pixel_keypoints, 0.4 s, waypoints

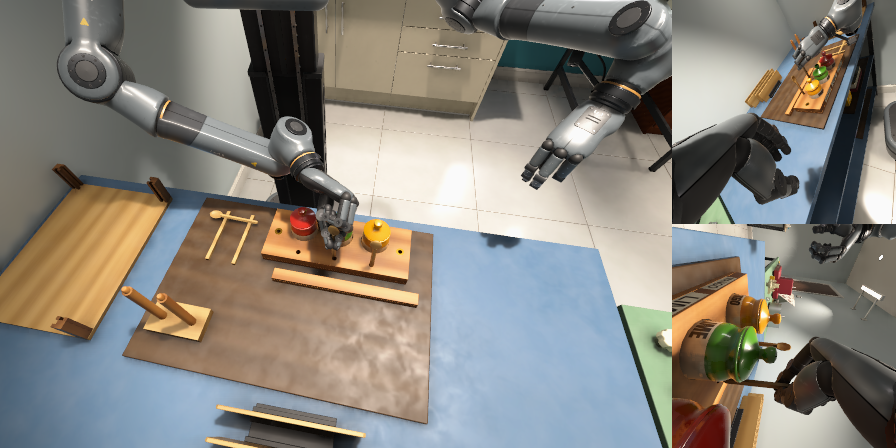R -4 33 582, -9 99 -11, 94 4 -35, 0, tips 16 40 123, 24 50 125, 6 44 68, -13 41 60. L 385 -100 598, 1 55 83, 73 -58 38, 32, tips 17 -23 123, 26 -71 124, 6 -71 124, -13 -40 66. Base. Camera 631, 0 -55 -83

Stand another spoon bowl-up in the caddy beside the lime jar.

R503432507491526509503527506t501505499i499494498m500500499r500500499 L741342500708409502693432498t500501500i500500500m500500500r500499500 B500500500
